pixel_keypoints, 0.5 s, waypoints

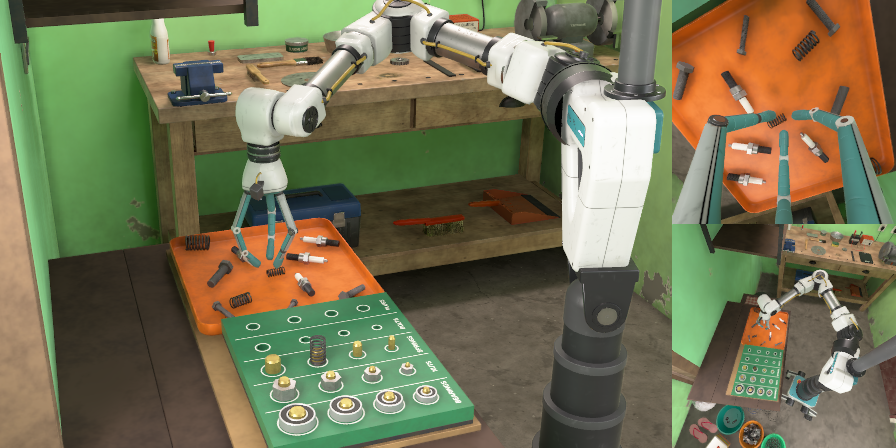R -129 67 1715, 0 91 40, -81 -23 54, 29, tips 0 -21 200, 18 10 200, -18 10 199. Base. Camera 825, -1 -91 -41

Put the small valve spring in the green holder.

R430485507443576507422564509t500500500i500500500m500500500 B500500500
